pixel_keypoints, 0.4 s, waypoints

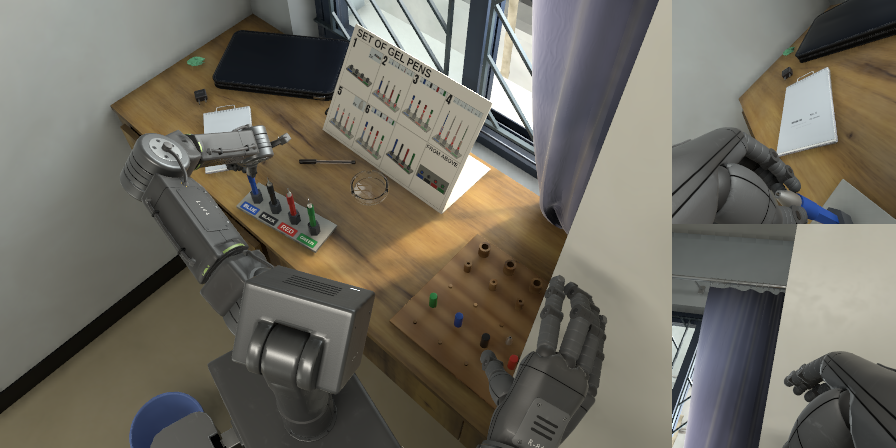R 166 89 563, 13 -50 85, 51 -70 -49, 81, tips 13 -10 103, 18 89 104, 3 90 105, -11 90 102, -24 88 86. L -206 -127 1524, 10 57 81, 65 59 -49, 11, tips 13 -27 105, 20 -51 106, 6 -52 105, -8 -33 55, -18 -33 50. Base. Camera 2165, -8 -57 -82

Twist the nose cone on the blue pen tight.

R706808500650701500725594500t500500500 L403368500417421503409416497t500493499i500505499m500503499r500500500l500500499 B500500500
